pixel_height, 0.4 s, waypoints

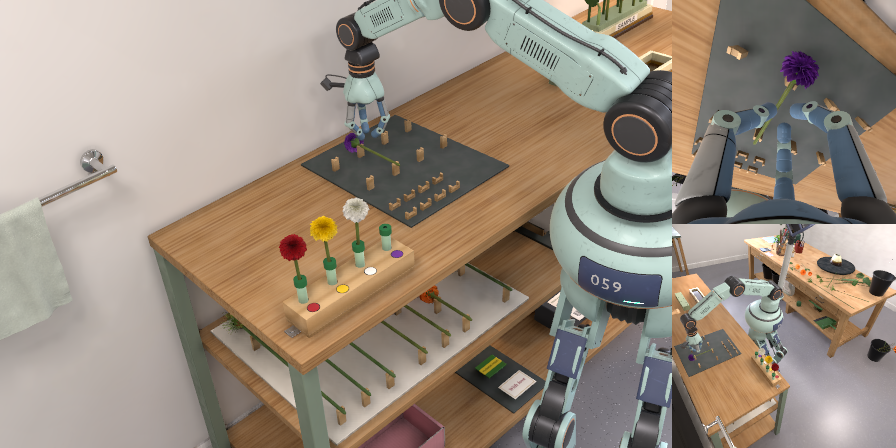R -18 918 1625, 0 100 -1, 76 1 65, 19, tips 0 -18 147, 14 8 147, -15 9 147. Base. Camera 1001, -6 59 81, 100 10 0

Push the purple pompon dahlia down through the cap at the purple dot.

R367145044501500500501t500500500i499501499m499500500 B500500500
